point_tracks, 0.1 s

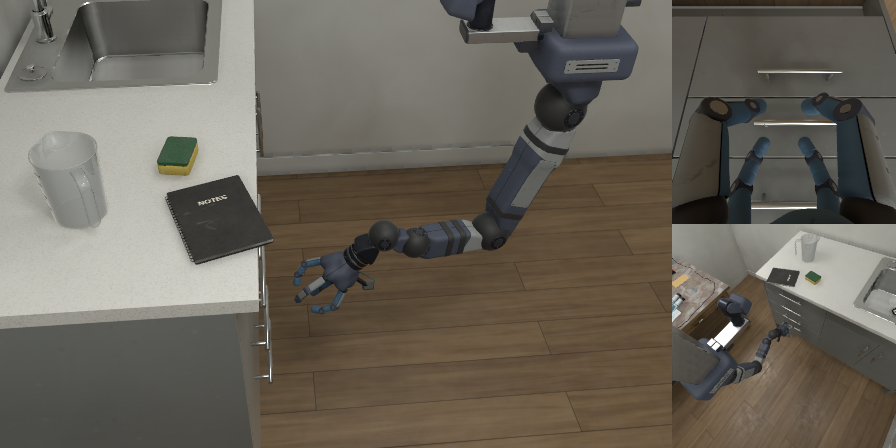R -69 171 1734, -71 57 41, -43 12 -90, 59, tips 0 -38 147, 37 0 146, 0 37 146, -37 0 146. Base. Camera 1813, 1 -75 -66
0: (341.9, 266.5, 1.684)
1: (314.0, 290.5, 1.769)
2: (298.7, 297.3, 1.698)
3: (0.000, -0.038, 0.147)
4: (0.037, 0.000, 0.146)
5: (0.000, 0.037, 0.146)
6: (-0.037, 0.000, 0.146)
base: (0.000, 0.000, 0.000)

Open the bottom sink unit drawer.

0: (341.8, 272.8, 1.698)
1: (314.2, 296.3, 1.784)
2: (298.9, 303.3, 1.712)
4: (0.038, 0.000, 0.146)
5: (0.000, 0.038, 0.146)
6: (-0.038, 0.000, 0.146)
